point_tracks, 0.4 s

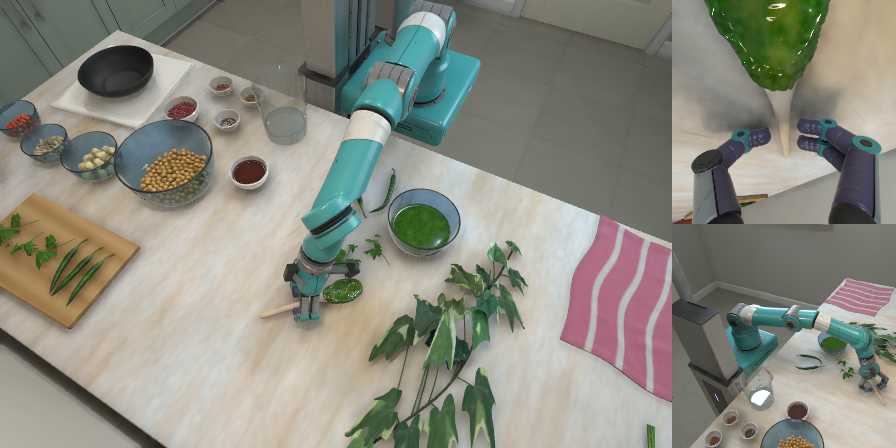R -72 150 743, -29 69 66, 29 72 -63, 23, tips 0 -19 108, 10 18 109, -10 18 109. Camera 718, -1 -52 -85
0: (312.3, 263.4, 0.663)
1: (293.8, 293.8, 0.757)
2: (299.0, 313.6, 0.729)
3: (0.000, -0.019, 0.108)
4: (0.010, 0.018, 0.109)
5: (-0.010, 0.018, 0.109)

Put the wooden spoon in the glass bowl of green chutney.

0: (310.6, 267.7, 0.671)
1: (292.5, 298.6, 0.763)
2: (297.0, 315.8, 0.739)
3: (0.000, -0.014, 0.108)
4: (0.010, 0.013, 0.109)
5: (-0.010, 0.013, 0.109)
